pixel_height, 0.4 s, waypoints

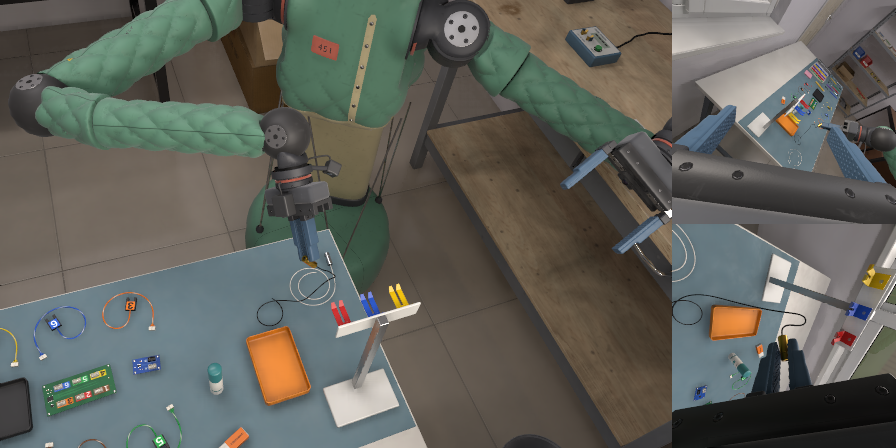R 58 863 561, 27 70 -66, 68 -63 -38, 11. L 460 640 518, -72 46 -51, -68 -37 63, 110. Camera 1115, 10 80 59, 99 -12 0

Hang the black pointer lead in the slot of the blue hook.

R341246310477448552489 L595213474500500500500
